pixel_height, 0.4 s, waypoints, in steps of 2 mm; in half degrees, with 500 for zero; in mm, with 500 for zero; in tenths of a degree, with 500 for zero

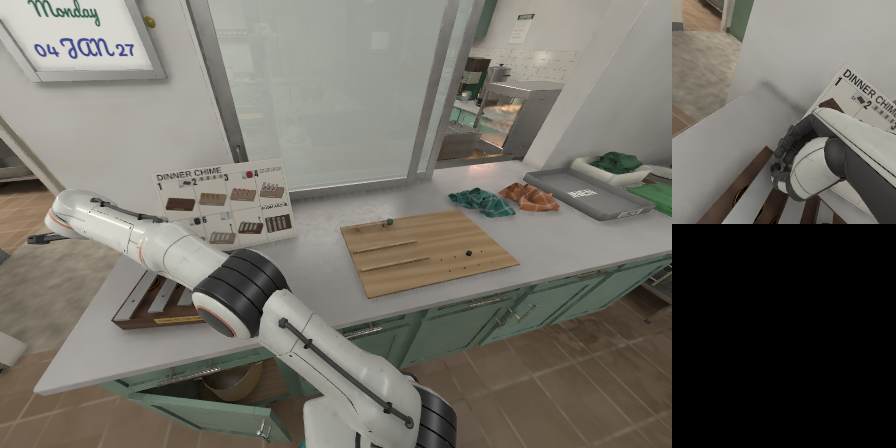R -575 529 478, -3 100 -1, -31 0 95, 21, tips 21 45 176, 34 88 178, 9 88 178, -14 57 94, -30 56 84. Base. Camera 1563, 0 64 77, 100 0 0

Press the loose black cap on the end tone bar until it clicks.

R152256517500500500488t500505500i500492500m500493500r500500500l500500500
